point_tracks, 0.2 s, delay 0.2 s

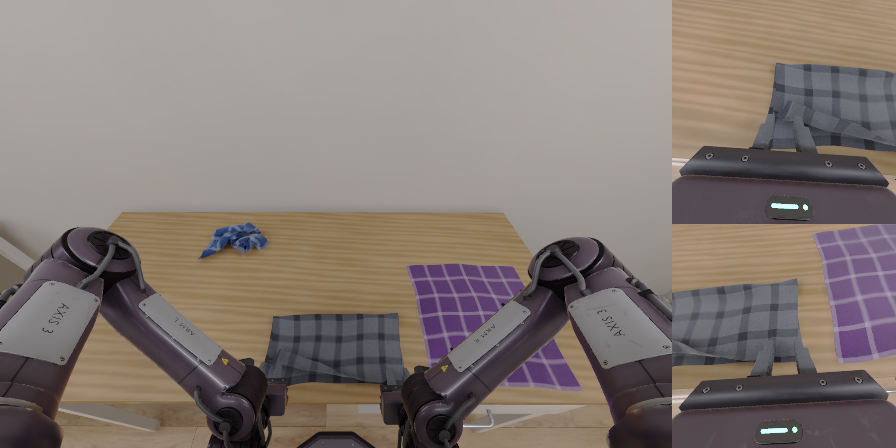R 143 350 585, -1 1 100, 100 0 1, 28. L -155 341 593, -1 1 100, 100 -1 1, 27. Base. Head 0 45. Camera 1534, 0 -70 -71
0: (413.2, 412.2, 0.465)
1: (386.5, 373.7, 0.585)
2: (407.0, 373.6, 0.585)
10: (253.4, 404.2, 0.473)
11: (279.3, 367.7, 0.594)
12: (259.3, 368.0, 0.593)
base: (0.000, 0.000, 0.000)
head: (-0.002, 0.786)

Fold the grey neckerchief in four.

0: (420.0, 398.2, 0.452)
1: (391.5, 370.9, 0.570)
2: (412.7, 370.8, 0.571)
10: (246.0, 394.6, 0.456)
11: (274.6, 368.1, 0.575)
12: (252.6, 368.4, 0.574)
head: (-0.001, 0.786)
